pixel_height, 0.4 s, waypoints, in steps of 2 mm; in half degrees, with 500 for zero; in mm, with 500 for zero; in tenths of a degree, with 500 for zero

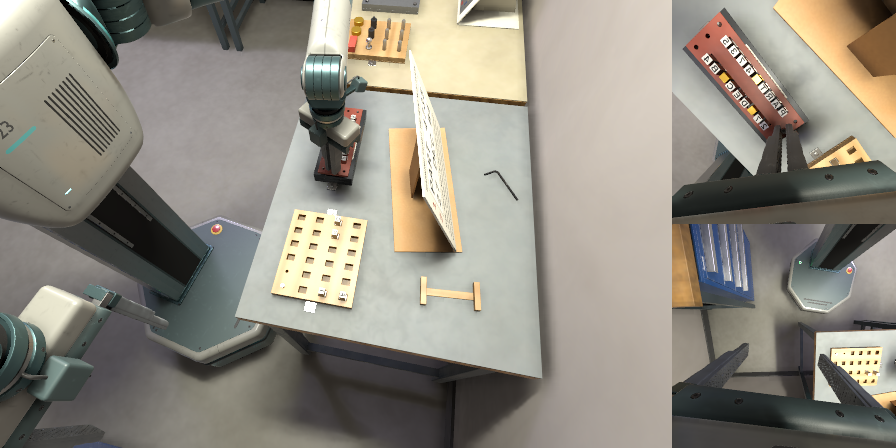R -294 466 30, 0 100 0, 37 0 93, 128. L -44 689 505, 0 100 0, 76 0 -65, 9. Base. Camera 1540, -5 89 45, 100 5 0

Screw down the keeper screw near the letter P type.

R124373537 L332165425500625500492 B500500500
